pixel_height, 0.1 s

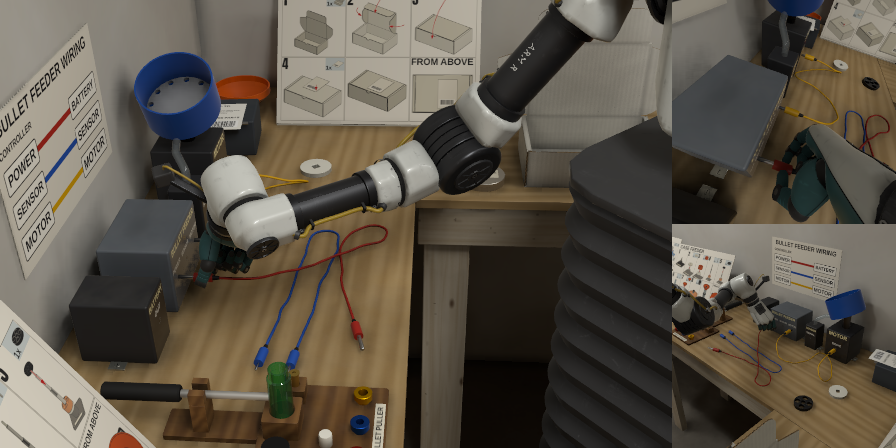R -224 769 1068, -37 91 -18, 16 26 95, 2, tips 18 34 106, 19 58 108, 7 45 63, -10 43 56, -22 42 51. Base. Camera 809, -2 53 85, 100 4 0

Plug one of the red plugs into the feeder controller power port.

R200283041500500500498t501506497i501492496m500500501r500500500l500500500
